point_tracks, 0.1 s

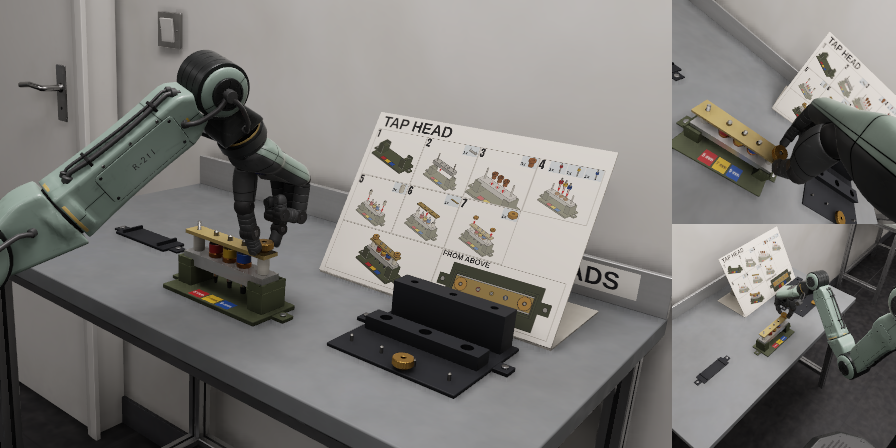R -103 21 1070, -7 95 30, 62 -19 76, 13, tips 18 35 149, 21 79 150, 8 54 84, -14 49 75. Camera 453, 6 -95 -29
0: (266.9, 156.5, 1.034)
1: (255.8, 240.1, 1.057)
2: (271.4, 235.4, 1.082)
3: (0.018, 0.035, 0.149)
4: (0.021, 0.079, 0.150)
5: (0.008, 0.054, 0.084)
6: (-0.014, 0.049, 0.075)

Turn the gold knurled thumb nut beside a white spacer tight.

0: (266.8, 156.0, 1.034)
1: (254.8, 239.9, 1.056)
2: (272.1, 234.7, 1.083)
3: (0.014, 0.033, 0.149)
4: (0.025, 0.081, 0.150)
5: (0.008, 0.054, 0.083)
